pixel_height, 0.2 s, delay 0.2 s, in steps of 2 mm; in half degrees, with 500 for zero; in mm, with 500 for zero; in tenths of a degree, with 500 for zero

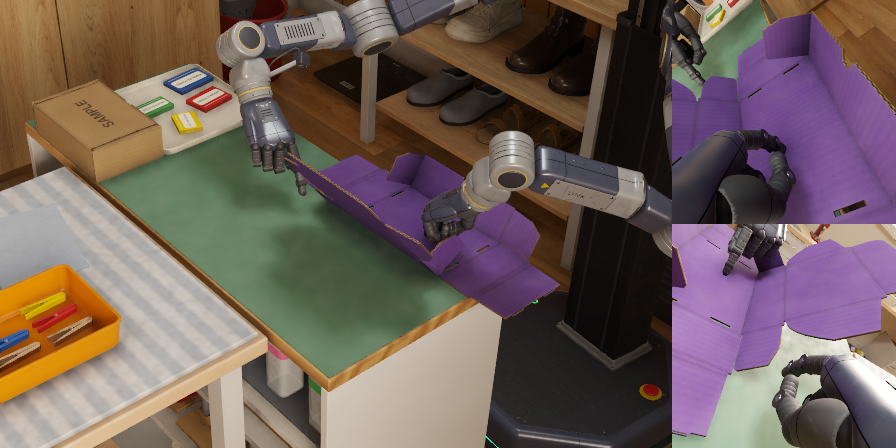R -80 1078 1595, 5 99 -9, 41 -10 -90, 0, tips 33 78 94, 29 110 121, 6 40 64, -10 37 58, -22 37 55. L 208 1097 1421, 8 99 -6, 76 -10 -64, 0, tips 33 -78 95, 29 -109 121, 6 -40 64, -10 -37 59, -22 -37 54. Base. Camera 1954, 1 59 80, 100 -1 0

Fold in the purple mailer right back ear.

R299180432500497500500t500500500m500500500r500500500l500500500 L456256422494499494500t500500500i496519505m500500500r500500500l500501500 B500500500
